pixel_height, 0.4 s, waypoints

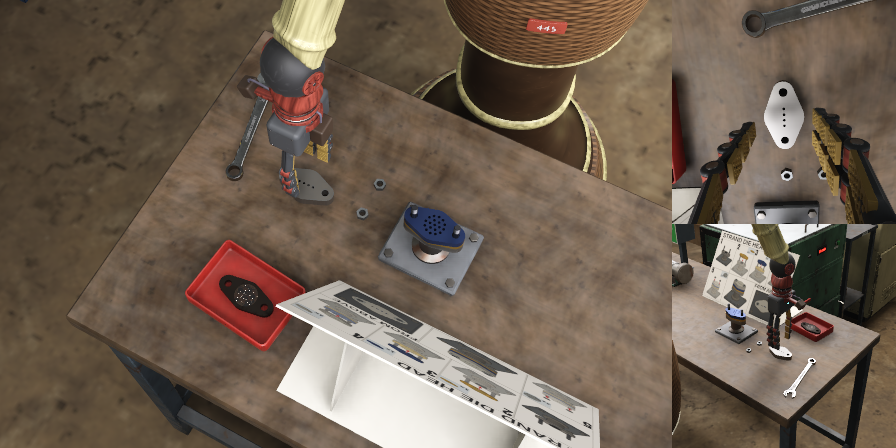R -78 1284 686, 0 100 0, 48 0 88, 64. Camera 1356, -2 91 42, 100 2 0

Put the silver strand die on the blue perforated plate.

R305181024500500500504
